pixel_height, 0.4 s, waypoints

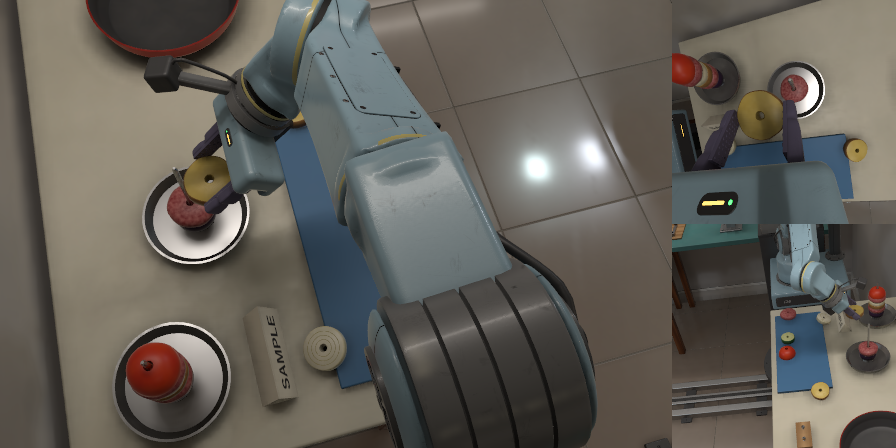R -123 598 307, -62 76 -18, -27 0 96, 52. Camera 778, 2 93 36, 100 -2 0

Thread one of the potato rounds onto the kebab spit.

R169136176500500500496
